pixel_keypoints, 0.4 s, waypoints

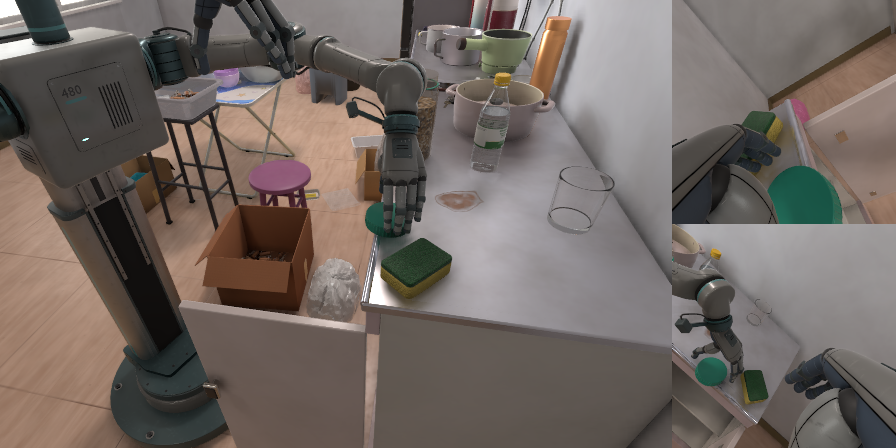R -112 -200 485, 3 80 60, 99 5 -12, 93, tips 15 -10 122, 21 103 119, 4 105 123, -13 105 119, -28 101 98. L 96 -31 725, -4 77 64, -2 -64 77, 93, tips 16 14 120, 22 -108 117, 4 -109 121, -13 -110 117, -28 -106 95. Camera 1317, -3 -80 -60

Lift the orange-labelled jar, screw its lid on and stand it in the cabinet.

R391112500 L542355506545391517532457562t499500501i500500500m500500500r500500500l500501500
